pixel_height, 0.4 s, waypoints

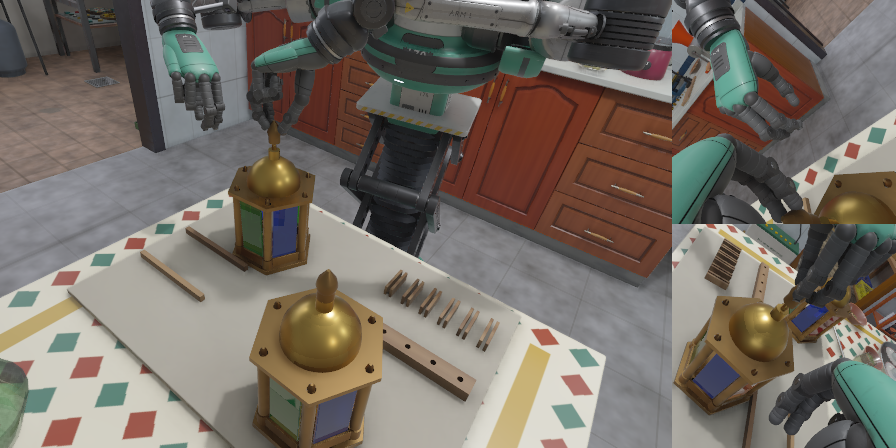R -203 295 677, -3 100 -4, 59 -1 -81, 30, tips 15 24 124, 24 69 125, 7 69 125, -10 41 65, -21 39 59. L -68 253 586, -17 97 -16, 90 9 -43, 11, tips 15 -33 124, 24 -60 126, 7 -59 125, -10 -43 56, -22 -42 51. Base. Camera 515, 6 60 80, 99 -10 0

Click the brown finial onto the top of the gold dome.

R203117220500500500501t500499500i500500500m500500500r500500499l500500500 L274123261500500501489t501493498i499506498m499502499r500500500l501500500 B500500500
